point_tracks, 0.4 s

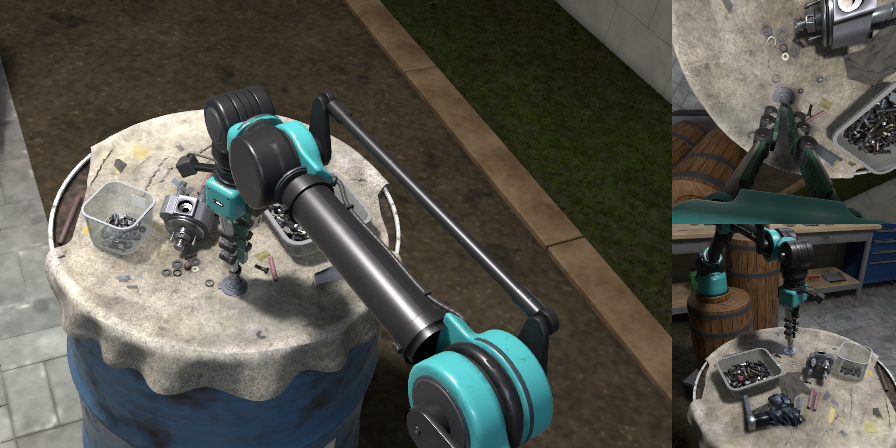R -151 47 1287, -11 72 69, 56 -53 64, 10. Camera 1009, 11 -72 -69
0: (236.5, 194.8, 1.204)
1: (227.9, 259.8, 1.277)
2: (240.9, 248.6, 1.296)

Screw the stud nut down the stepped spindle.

0: (236.5, 195.2, 1.205)
1: (225.4, 260.9, 1.276)
2: (243.3, 248.4, 1.298)
